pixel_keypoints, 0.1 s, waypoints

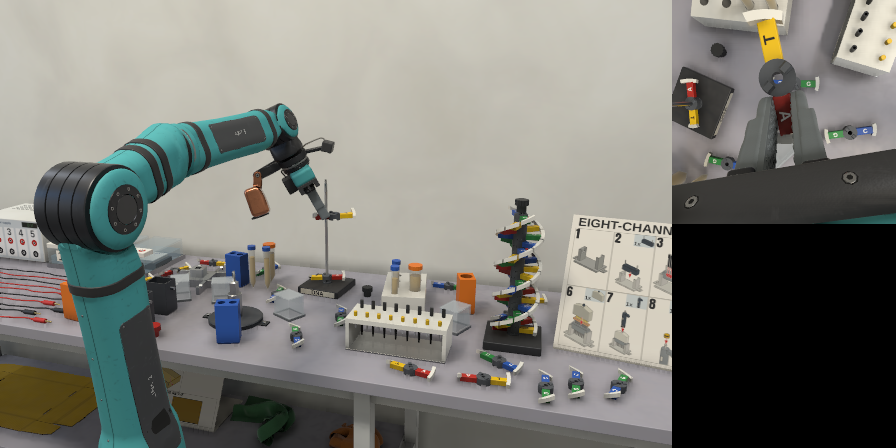R -30 -26 1386, 46 83 32, 18 26 -95, 13. Base. Camera 590, -1 -97 -25

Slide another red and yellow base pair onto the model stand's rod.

R461394524484457523486459533 B500500500
